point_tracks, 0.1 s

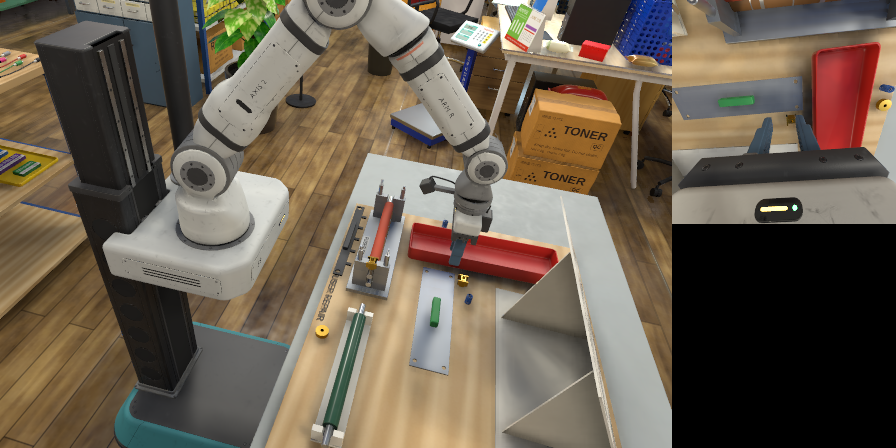R 248 59 946, -6 77 63, 24 -60 76, 33. Base. Camera 733, 7 -77 -63
0: (468.9, 205.6, 0.870)
1: (453.9, 260.1, 0.926)
2: (455.1, 243.5, 0.966)
base: (0.000, 0.000, 0.000)

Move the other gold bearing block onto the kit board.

0: (449.1, 192.6, 0.843)
1: (434.6, 249.6, 0.899)
2: (436.7, 233.0, 0.939)
